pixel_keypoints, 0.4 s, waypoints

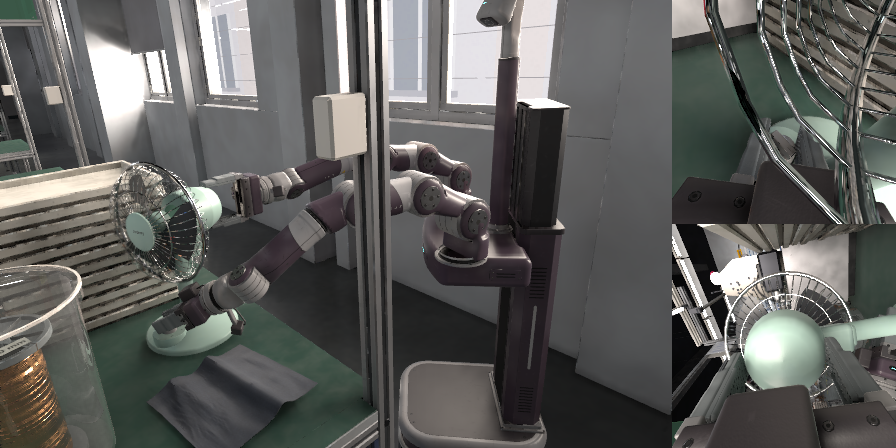R -285 -45 1019, -75 26 -60, 5 94 34, 85. L -365 208 957, -86 41 31, 16 -35 92, 30. Camera 563, -6 -94 -34

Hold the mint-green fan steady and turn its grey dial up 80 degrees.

R419453499371439499377501497 L365625471335636493322650507
